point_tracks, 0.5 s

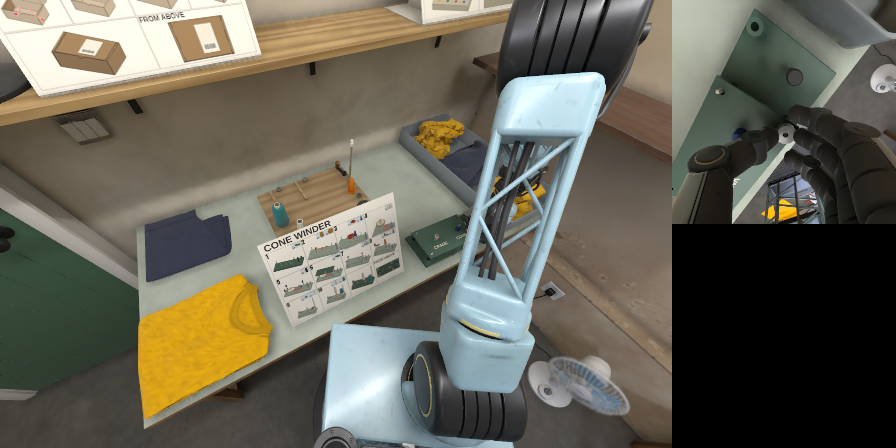R 502 24 893, 1 60 80, 83 44 -34, 16, tips 0 -18 175, 30 14 176, 0 21 179, -30 12 176. Base. Camera 1596, 0 -59 -81
0: (492.3, 208.1, 0.797)
1: (470.4, 227.4, 0.899)
2: (480.8, 232.0, 0.887)
3: (0.000, -0.018, 0.175)
4: (0.030, 0.014, 0.176)
5: (0.000, 0.021, 0.179)
6: (-0.030, 0.012, 0.176)
base: (0.000, 0.000, 0.000)

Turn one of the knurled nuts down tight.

0: (492.5, 208.0, 0.800)
1: (474.8, 227.5, 0.902)
2: (476.6, 232.4, 0.889)
3: (0.000, -0.014, 0.174)
5: (0.000, 0.011, 0.176)
